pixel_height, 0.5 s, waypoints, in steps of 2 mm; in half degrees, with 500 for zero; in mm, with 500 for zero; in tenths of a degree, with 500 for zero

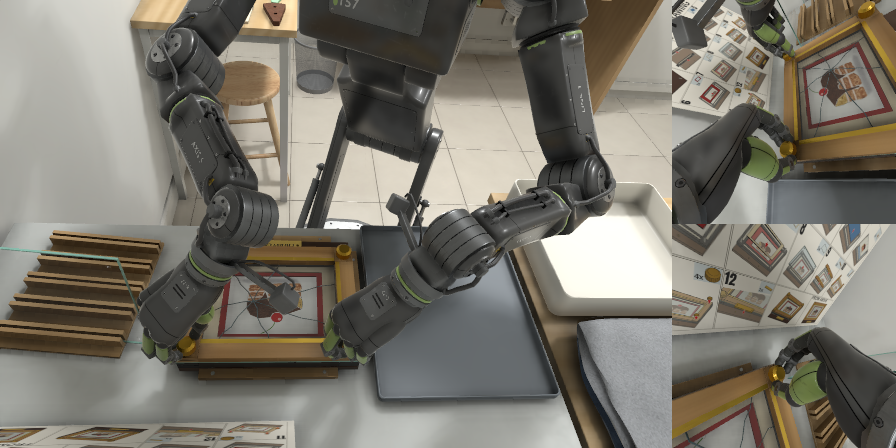R -158 592 293, -11 99 12, -70 1 -71, 17, tips 14 30 124, 23 63 125, 6 60 125, -10 41 58, -21 40 53. L 75 593 305, 0 100 0, 91 0 41, 17, tips 15 -31 124, 24 -63 125, 6 -64 125, -10 -41 59, -21 -40 53. Base. Camera 1452, 7 75 66, 100 -9 0

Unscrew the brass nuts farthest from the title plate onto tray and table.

R183341430499384500485t502512497i499496499m500496498r499502497l500501498 L350340430500386500485t500490497i499505499m500504498r499499498l500499498 B500500500
